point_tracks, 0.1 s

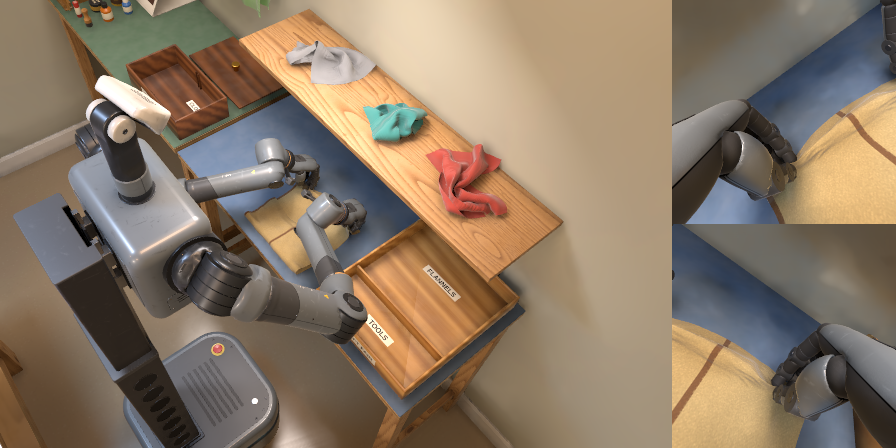R 29 -3 1701, -9 50 86, 79 -49 37, 0, tips 17 43 122, 24 56 125, 6 55 124, -13 50 121. L -85 -117 1773, 2 61 79, -79 50 -36, 0, tips 17 -40 122, 24 -55 124, 6 -52 123, -13 -49 121. Base. Camera 2259, 5 -57 -82
0: (349.4, 199.9, 1.597)
1: (342.3, 223.6, 1.697)
2: (347.7, 220.2, 1.704)
3: (0.017, 0.043, 0.122)
4: (0.024, 0.056, 0.125)
5: (0.006, 0.055, 0.124)
6: (-0.013, 0.050, 0.121)
10: (304.5, 157.2, 1.678)
11: (304.5, 186.3, 1.770)
12: (309.7, 183.2, 1.777)
13: (0.017, -0.040, 0.122)
14: (0.024, -0.055, 0.124)
15: (0.006, -0.052, 0.123)
16: (-0.013, -0.049, 0.121)
base: (0.000, 0.000, 0.000)

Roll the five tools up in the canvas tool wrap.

0: (351.0, 197.6, 1.595)
1: (344.3, 221.5, 1.695)
2: (349.7, 218.1, 1.702)
3: (0.020, 0.063, 0.113)
4: (0.023, 0.041, 0.118)
5: (0.006, 0.050, 0.121)
10: (306.2, 155.1, 1.675)
11: (306.3, 184.2, 1.767)
12: (311.6, 181.1, 1.774)
13: (0.020, -0.060, 0.113)
14: (0.023, -0.040, 0.118)
15: (0.006, -0.047, 0.120)
16: (-0.013, -0.048, 0.121)
